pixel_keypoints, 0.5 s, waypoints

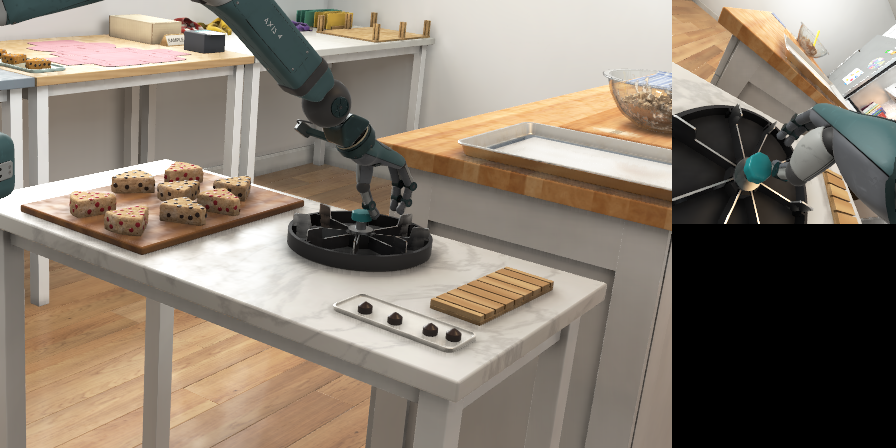R 78 -25 1662, 3 93 38, 83 -24 51, 34, tips 11 29 122, 24 78 126, 6 78 125. Base. Camera 534, 8 -95 -30

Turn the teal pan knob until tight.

R525374501508484497544468504t503479503i500500500m500501500 B500500501
